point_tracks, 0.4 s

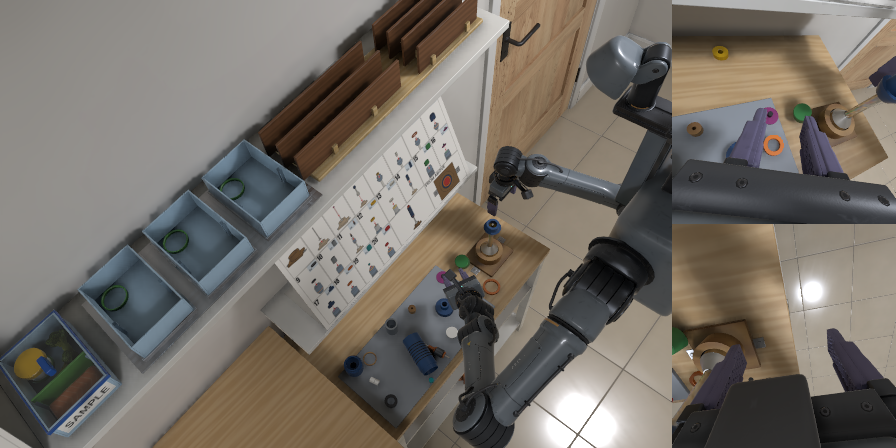R 529 -75 1797, 16 51 85, 67 -69 28, 94. L 342 155 1626, -7 -33 94, 90 -43 -8, 39. Base. Camera 1694, -16 -51 -85
0: (504.3, 177.9, 1.696)
1: (490.2, 211.6, 1.781)
2: (511.2, 187.5, 1.813)
10: (465.3, 295.6, 1.513)
11: (462.7, 272.4, 1.624)
12: (444.0, 281.0, 1.629)
base: (0.000, 0.000, 0.000)

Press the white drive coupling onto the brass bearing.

0: (504.2, 177.9, 1.696)
1: (490.2, 211.6, 1.781)
2: (511.2, 187.5, 1.813)
10: (439.3, 312.4, 1.506)
11: (437.6, 296.1, 1.625)
12: (420.9, 307.9, 1.625)
